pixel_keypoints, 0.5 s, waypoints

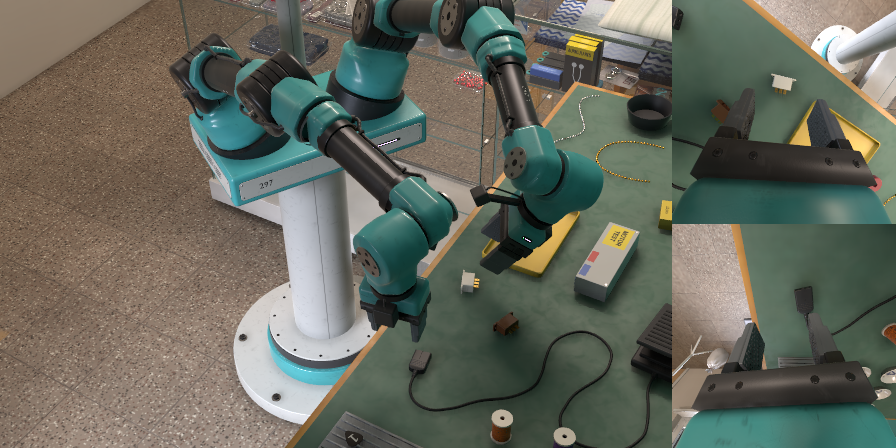R 97 153 1474, 12 64 76, 91 23 -34, 56. L 263 40 1583, -51 57 65, 14 -69 71, 66. Camera 1183, -6 -75 -66

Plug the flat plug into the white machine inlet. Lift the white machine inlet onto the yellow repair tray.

R565619510549679508594695509 L690498522647534521643585520
